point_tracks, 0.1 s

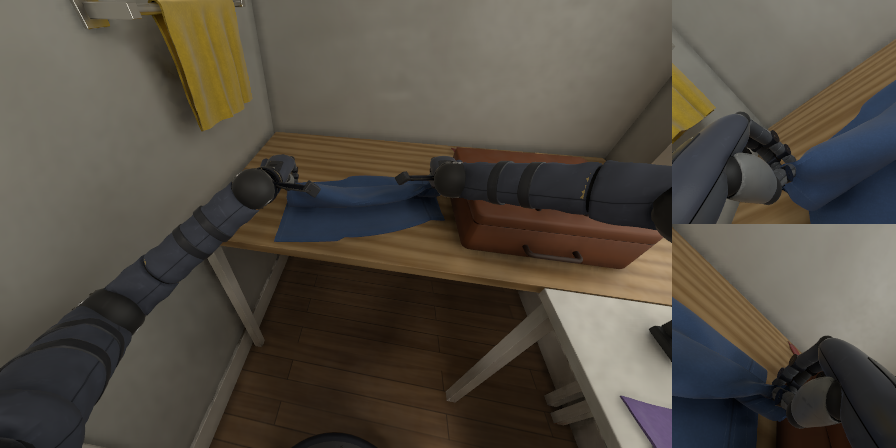R 285 -114 725, 23 38 90, 16 -92 35, 0, tips 18 48 121, 21 61 127, 5 53 124, -12 50 122, -28 52 109. L -116 -105 666, 5 29 96, -8 96 -28, 0, tips 18 -47 121, 21 -60 127, 5 -53 124, -12 -50 122, -27 -52 109. Base. Head 6 43. Camera 1296, 0 -73 -68
0: (439.5, 158.4, 0.618)
1: (433.6, 186.6, 0.722)
2: (433.7, 180.6, 0.729)
3: (0.018, 0.048, 0.121)
4: (0.021, 0.061, 0.127)
5: (0.005, 0.053, 0.124)
6: (-0.012, 0.050, 0.122)
7: (-0.028, 0.052, 0.109)
10: (279.7, 159.5, 0.551)
11: (290.8, 186.8, 0.663)
12: (291.8, 180.0, 0.669)
13: (0.018, -0.047, 0.121)
14: (0.021, -0.060, 0.127)
15: (0.005, -0.053, 0.124)
16: (-0.012, -0.050, 0.122)
17: (-0.027, -0.052, 0.109)
base: (0.000, 0.000, 0.000)
head: (0.098, 0.752)

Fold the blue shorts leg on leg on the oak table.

0: (438.3, 163.1, 0.620)
1: (433.1, 190.8, 0.723)
2: (433.2, 184.7, 0.730)
3: (0.021, 0.079, 0.100)
4: (0.019, 0.032, 0.114)
5: (0.005, 0.044, 0.119)
10: (278.9, 170.4, 0.551)
11: (290.2, 195.9, 0.663)
12: (291.1, 189.0, 0.668)
13: (0.021, -0.079, 0.101)
14: (0.019, -0.032, 0.114)
15: (0.005, -0.044, 0.120)
17: (-0.028, -0.052, 0.109)
